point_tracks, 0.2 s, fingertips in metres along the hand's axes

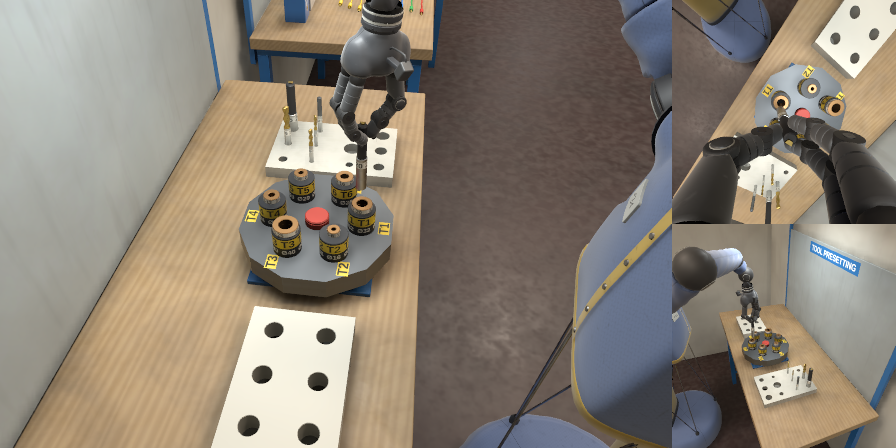R 51 -162 906, -9 73 68, -90 23 -36, 2, tips 0 -12 176, 15 14 178, -15 12 178. Base. Camera 805, 0 -72 -70
0: (374.5, 61.4, 0.825)
1: (370.7, 126.5, 0.910)
2: (359.1, 128.6, 0.902)
3 thumb: (0.000, -0.012, 0.176)
4 index: (0.015, 0.014, 0.178)
5 middle: (-0.015, 0.012, 0.178)
base: (0.000, 0.000, 0.000)

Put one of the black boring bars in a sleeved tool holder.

0: (375.7, 70.8, 0.831)
1: (371.7, 135.0, 0.915)
2: (361.4, 137.0, 0.907)
3 thumb: (0.000, -0.004, 0.172)
4 index: (0.015, 0.007, 0.176)
5 middle: (-0.015, 0.005, 0.175)
